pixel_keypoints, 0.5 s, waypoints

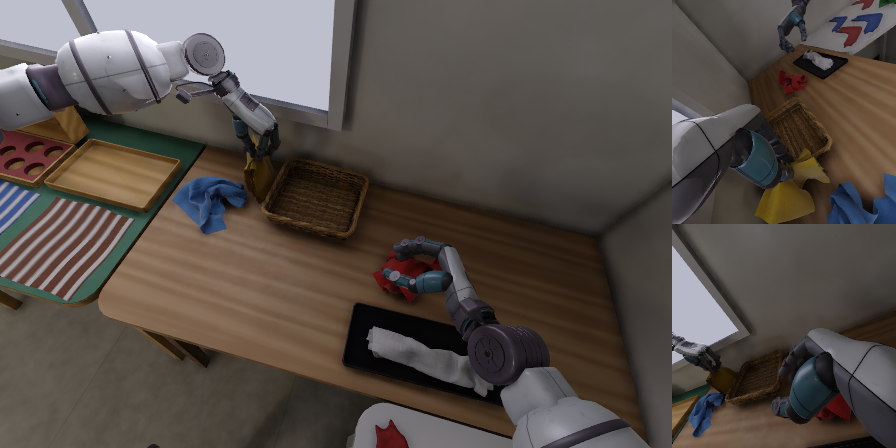R 124 77 664, -78 -7 62, 49 -69 53, 37, tips 21 29 153, 30 87 154, 6 87 154. L -202 -186 863, -9 57 82, -95 -29 10, 0, tips 22 -43 154, 30 -62 155, 5 -64 156. Base. Camera 777, 7 -58 -81

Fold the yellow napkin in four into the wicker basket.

R619569500553574497566538502t500500500i500500500m500500500 L438355520433406517440410519t501481495i499511496m500506497 B500500500
